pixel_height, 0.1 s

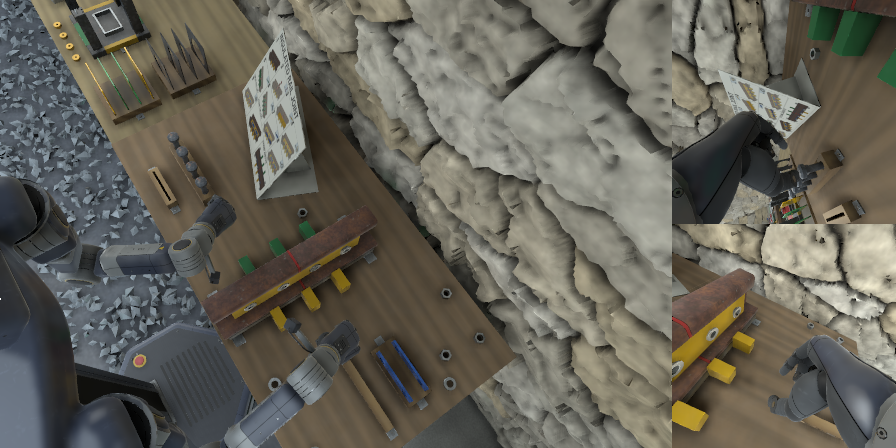R 62 1113 201, -17 96 24, 83 1 56, 21, tips 15 20 125, 15 67 126, 6 44 74, -10 40 66, -21 40 59. L -251 1127 520, -42 66 62, -83 0 -56, 21, tips 15 -22 125, 15 -70 125, 6 -44 74, -10 -40 66, -21 -39 59. Base. Camera 1286, 6 91 40, 100 -7 0

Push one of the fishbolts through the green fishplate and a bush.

R334318159507501505491t500507500i500496499m500499501r500500500l500500499 L210201137519500512499t500500500i500499500m500500500r500500500l500500499 B500500500
